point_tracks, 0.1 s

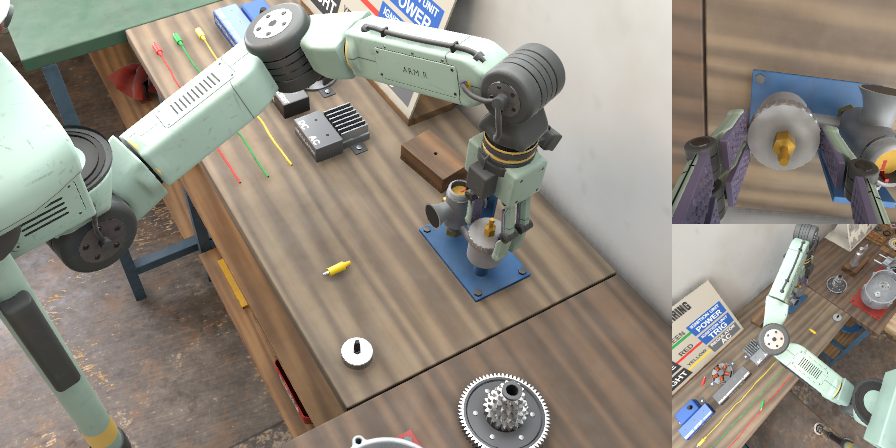R 208 5 979, 2 64 77, -57 -62 53, 54. Base. Camera 1710, -2 -64 -77
0: (503.7, 164.3, 0.887)
1: (509.1, 244.6, 0.959)
2: (471.3, 210.1, 0.999)
base: (0.000, 0.000, 0.000)

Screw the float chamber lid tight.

0: (503.2, 165.4, 0.885)
1: (496.6, 247.2, 0.956)
2: (482.2, 210.7, 0.998)
